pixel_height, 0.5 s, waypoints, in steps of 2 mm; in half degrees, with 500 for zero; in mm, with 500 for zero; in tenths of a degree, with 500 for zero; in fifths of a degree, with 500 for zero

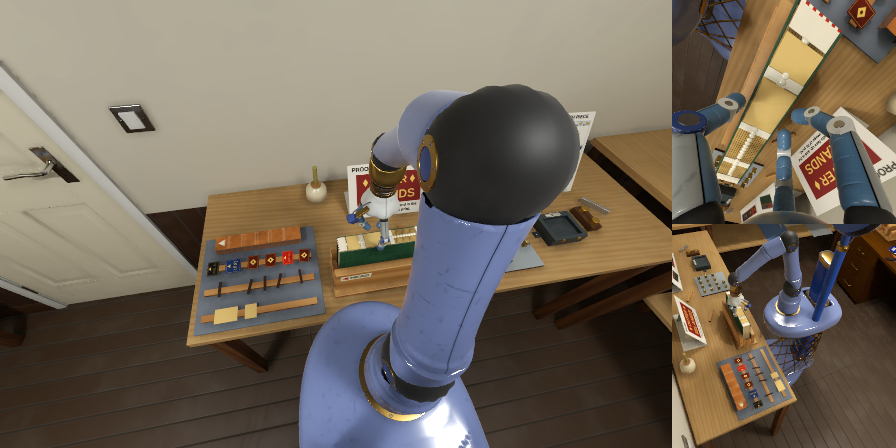R 104 575 406, 0 100 -1, -18 1 98, 46, tips 0 -56 147, 16 9 146, -16 9 146. Base. Head -10 54. Camera 1597, 0 81 59, 100 0 0

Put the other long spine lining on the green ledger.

R344232519500500500501t500500500i500500500m500500500 B500500500
